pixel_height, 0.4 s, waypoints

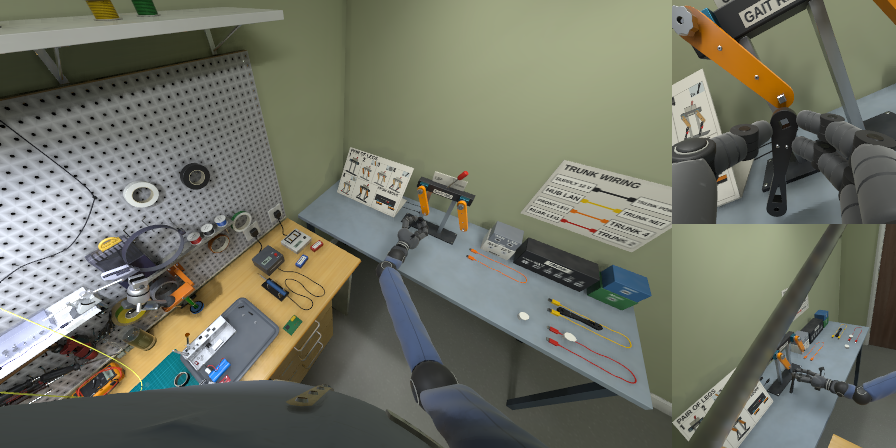R 418 831 793, 58 0 82, 71 48 -51, 22, tips 0 -24 176, 15 22 178, -15 20 177. Base. Camera 960, 0 73 69, 100 0 0

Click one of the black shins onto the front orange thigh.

R419219144498501498486t500530487i500476491m500478491 B500500500
